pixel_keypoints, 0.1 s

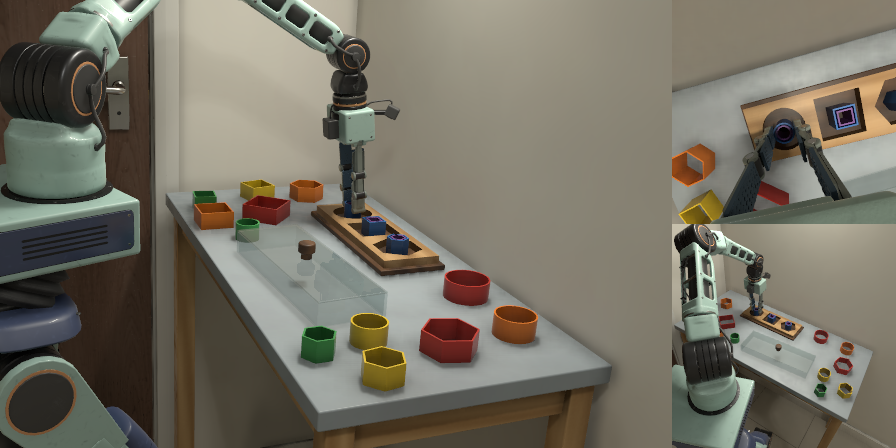R 34 -49 1638, 4 93 35, 38 31 -87, 33. Base. Camera 522, 6 -95 -31

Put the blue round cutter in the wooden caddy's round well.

R514373500510455503523469497 B500500500
